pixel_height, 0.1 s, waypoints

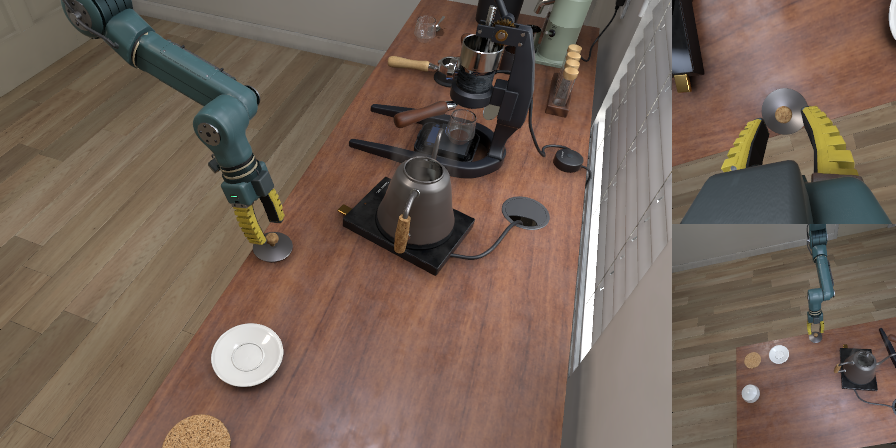R -114 732 683, 28 95 -13, -43 0 -90, 47. Base. Camera 789, 2 72 69, 100 -2 0

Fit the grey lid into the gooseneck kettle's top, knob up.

R272239031500500500499 B500501500
